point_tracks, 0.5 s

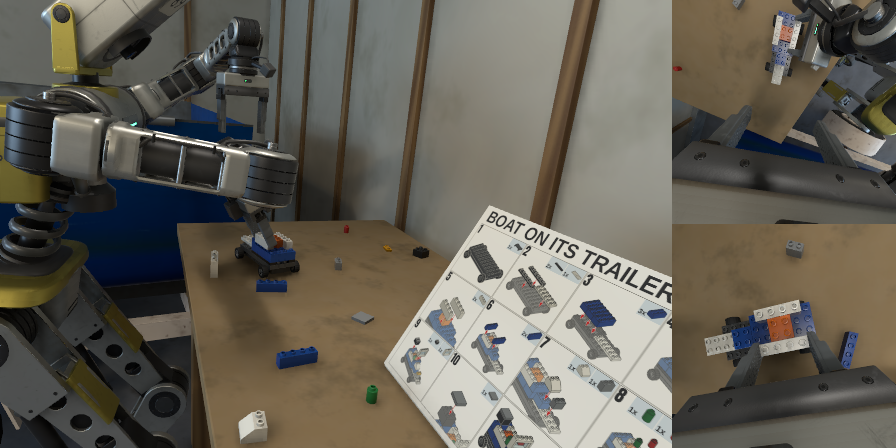R -164 29 1073, 30 81 50, 57 27 -78, 62. L -221 -226 1113, -8 96 27, -81 9 -58, 86. Base. Camera 419, 9 -96 -27
0: (241.4, 190.9, 1.012)
1: (254.5, 230.6, 1.105)
2: (271.0, 241.3, 1.041)
10: (242.5, 73.4, 1.080)
11: (219.4, 126.3, 1.082)
12: (261.2, 127.3, 1.144)
base: (0.000, 0.000, 0.000)

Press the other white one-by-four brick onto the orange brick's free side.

0: (241.0, 196.3, 1.016)
1: (255.1, 236.0, 1.104)
2: (269.6, 245.6, 1.048)
